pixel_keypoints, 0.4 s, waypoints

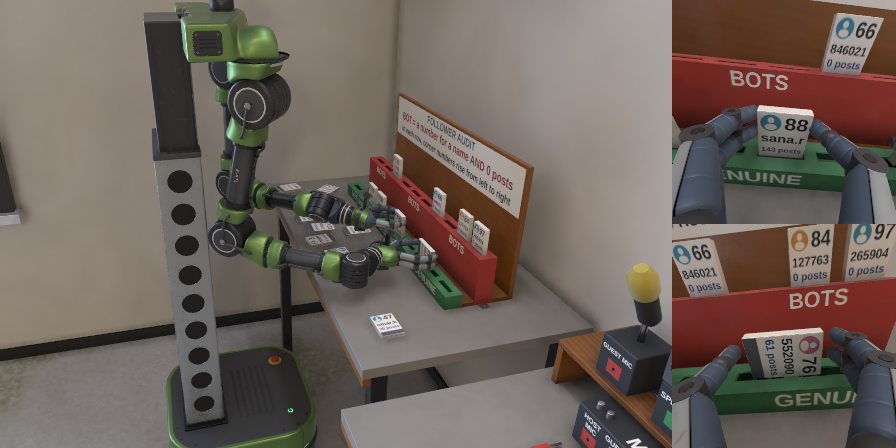R 241 75 1591, 96 -6 29, 29 41 -86, 96, tips 0 -57 145, 12 56 147, -12 56 147. L 187 -17 1755, 94 2 33, 30 41 -86, 53, tips 0 36 145, 12 -35 147, -12 -35 147. Base. Camera 824, 1 -90 -43

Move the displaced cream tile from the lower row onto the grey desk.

R545545501577527498594553504t500503500i500498500m500498500 L524489500563497504556485496t500490498i500507499m500507499 B500500500
